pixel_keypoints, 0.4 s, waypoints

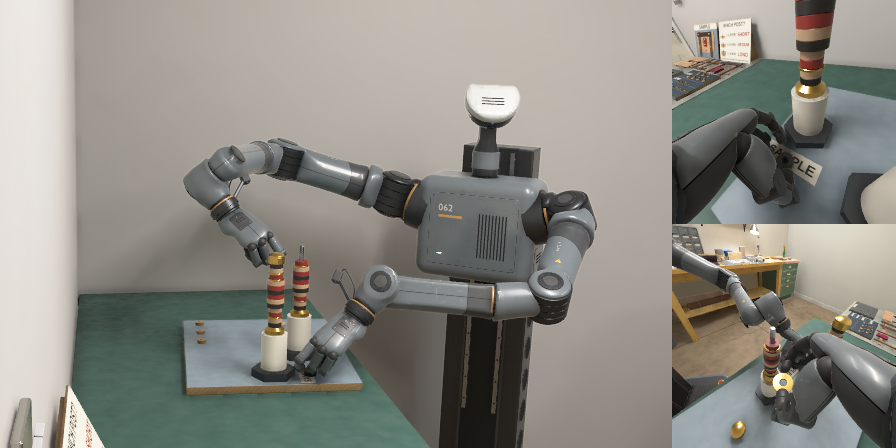R -142 85 1908, 30 81 50, 61 24 -76, 13, tips 17 25 108, 26 65 110, 6 44 66, -13 42 58. L -52 291 1805, -42 80 43, 46 -22 86, 22, tips 17 -20 108, 26 -73 109, 6 -44 75, -13 -40 66. Camera 648, 4 -98 -18

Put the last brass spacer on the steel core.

R439448482454517482460520487t500503499i500495498m500500501r500500500 L498647500477709498469718501t500500500i500501500m500500499r500500499
